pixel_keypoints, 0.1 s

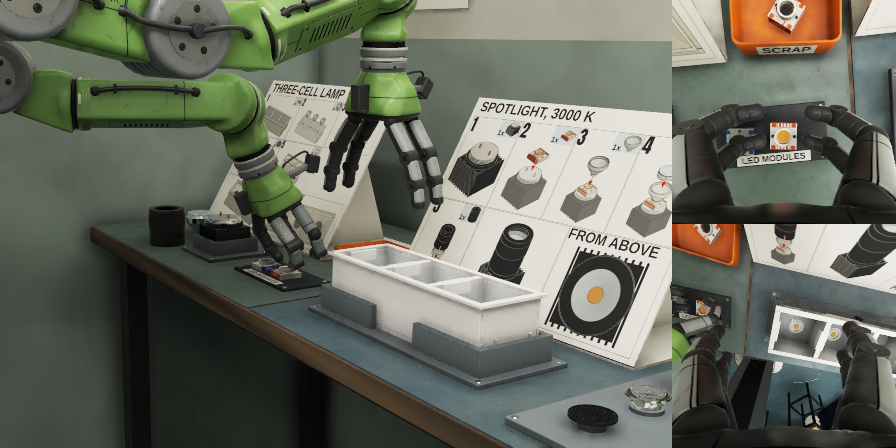R 58 -46 1184, 0 97 24, 73 17 -66, 126, tips 18 -74 147, 18 74 147, -18 74 147, -18 -74 147. L -55 54 1360, 35 86 36, 45 18 -88, 39, tips 19 28 130, 18 -27 130, -18 -27 130, -18 27 130. Camera 346, 1 -98 -20

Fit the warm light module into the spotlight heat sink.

R546305500503433500589457500 L431457502471570500453556503t500500501i500499501m500499501r500501501
